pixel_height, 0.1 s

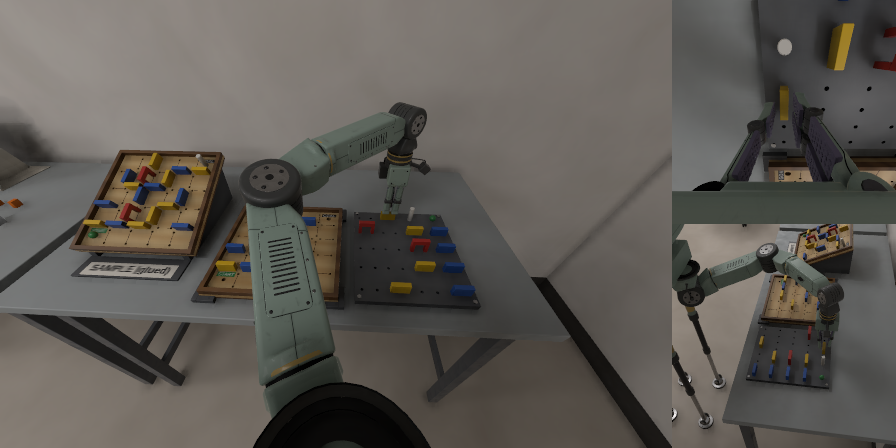R 164 426 559, 0 100 0, -5 0 -100, 22. Base. Camera 495, 0 67 74, 100 0 0

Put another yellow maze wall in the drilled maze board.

R388206062500500500500 B500500500
